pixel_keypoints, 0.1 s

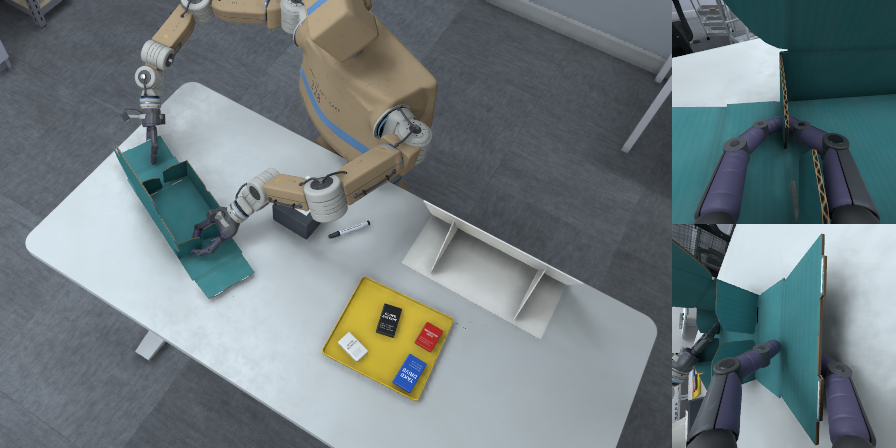R -543 -192 1937, 0 99 10, -43 -9 90, 8, tips 0 -12 146, 0 13 146. L -387 65 1794, -77 60 22, -50 -78 37, 0, tips 0 6 145, 0 -7 146. Base. Camera 1602, 5 -52 -85

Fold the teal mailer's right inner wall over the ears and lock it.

R316342503318403505316403501t500504500i500503501 L391496506357531504360540504t500477487i500534478 B500500500
